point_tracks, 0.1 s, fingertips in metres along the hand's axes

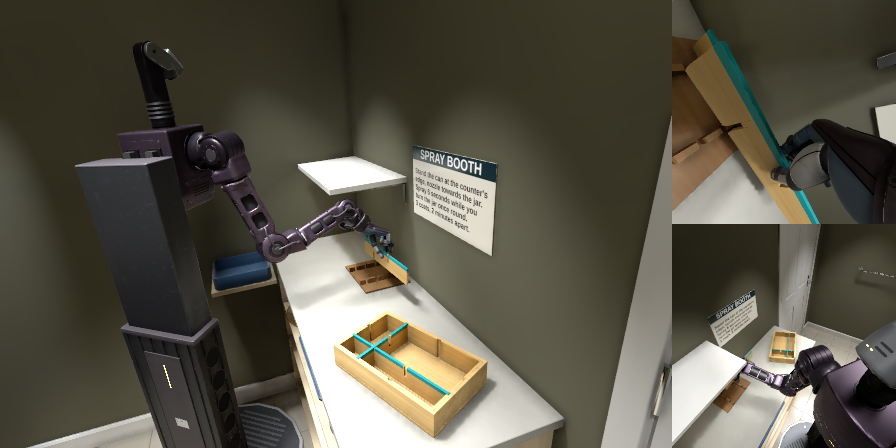R 160 102 1219, 26 96 -6, 92 -23 33, 1, tips 13 33 105, 21 46 106, 5 46 105, -8 36 47, -19 35 43. Base. Camera 1510, -9 -94 -34
0: (373.3, 218.9, 1.226)
1: (380.2, 254.2, 1.215)
2: (385.7, 252.6, 1.222)
3 thumb: (0.013, 0.033, 0.105)
4 index: (0.021, 0.046, 0.106)
5 middle: (0.005, 0.046, 0.105)
6 ring: (-0.008, 0.036, 0.047)
7 little: (-0.019, 0.035, 0.043)
base: (0.000, 0.000, 0.000)

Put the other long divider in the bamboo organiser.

0: (375.1, 224.8, 1.171)
1: (383.1, 261.7, 1.161)
2: (388.4, 260.0, 1.168)
3 thumb: (0.015, 0.048, 0.099)
4 index: (0.019, 0.039, 0.103)
5 middle: (0.004, 0.040, 0.102)
7 little: (-0.018, 0.036, 0.043)
